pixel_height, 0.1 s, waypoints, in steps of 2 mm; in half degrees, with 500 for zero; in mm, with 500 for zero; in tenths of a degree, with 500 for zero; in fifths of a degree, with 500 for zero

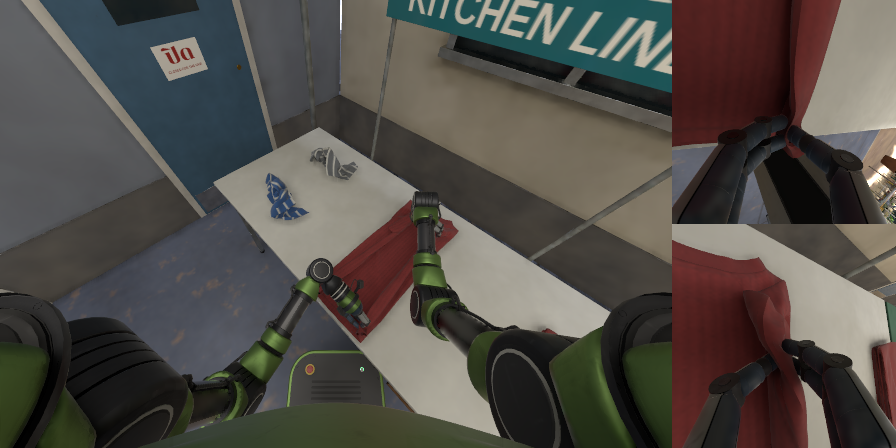R 413 781 504, 68 72 -13, 54 -61 -57, 0, tips 0 -8 145, 12 5 147, -12 7 148. L 79 798 158, 36 87 -33, 70 -48 -53, 0, tips 0 11 145, 12 -4 147, -12 -3 146. Base. Head 0 55. Camera 1632, 0 82 57, 100 0 0

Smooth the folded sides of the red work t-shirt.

R429232412490499491500t500533478i500475485m500471483 L356320409492500492501t500468480i500527483m500524486 B500500500 E500499
